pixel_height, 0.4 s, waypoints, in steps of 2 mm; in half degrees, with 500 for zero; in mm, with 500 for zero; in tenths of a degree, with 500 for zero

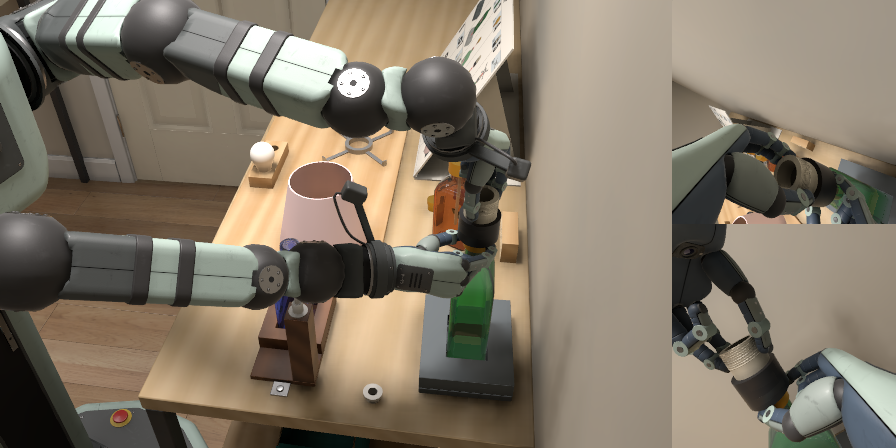R 136 558 624, 66 20 73, 74 1 -67, 14, tips 14 22 104, 14 58 105, 5 38 53, -8 36 46. L 141 495 628, 1 100 -1, -56 0 -83, 32, tips 13 -15 105, 20 -60 106, 5 -60 107, -8 -34 56. Base. Camera 1545, -3 64 77, 100 5 0

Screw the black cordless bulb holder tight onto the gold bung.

R473243493500500500486t504539479i506460477m500500500r500500500 L480199525501582500484t500482495i499509497m500508496r500500497 B500500500
